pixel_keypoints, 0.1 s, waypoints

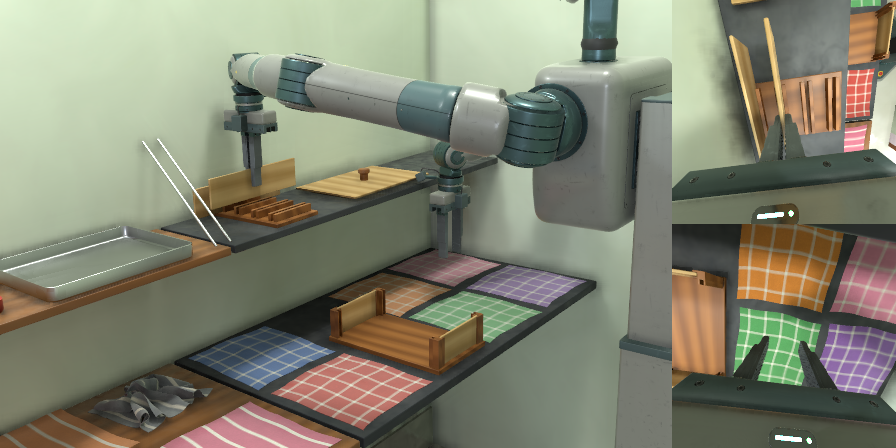R 304 70 2146, 3 96 27, 64 -23 73, 55. L -192 -102 1889, 4 96 27, 78 14 -61, 5. Base. Camera 816, -4 -96 -27

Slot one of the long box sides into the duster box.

R612473500604543500620532500 L418346495425424496419422493 B500500500
